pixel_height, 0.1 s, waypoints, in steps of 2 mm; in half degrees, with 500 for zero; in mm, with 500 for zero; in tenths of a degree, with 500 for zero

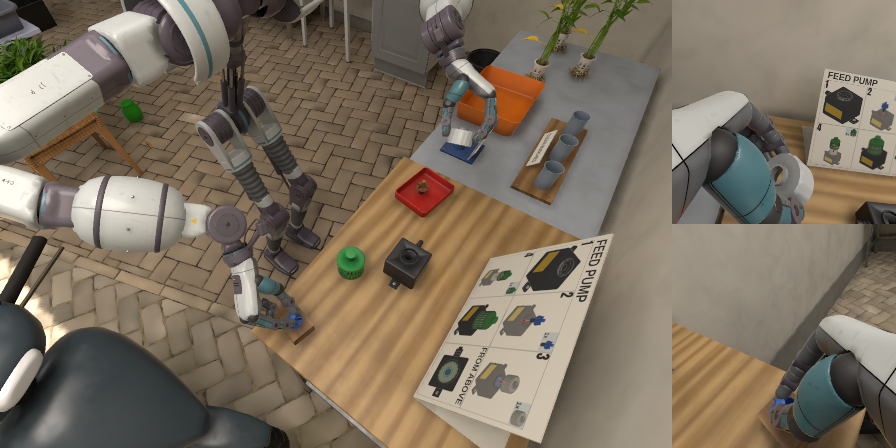R -130 748 261, 66 74 -12, -30 11 -95, 0, tips 21 42 153, 25 70 154, 9 54 80. L 297 571 661, -24 75 -62, -94 0 35, 50, tips 21 -21 153, 29 -92 154, 5 -91 154. Base. Camera 1674, -3 82 57, 100 3 0

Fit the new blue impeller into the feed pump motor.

R287309480500498500501t501510497i501490496m500501499 L461131552500500500485t505463491i500524494m501512497 B500500500
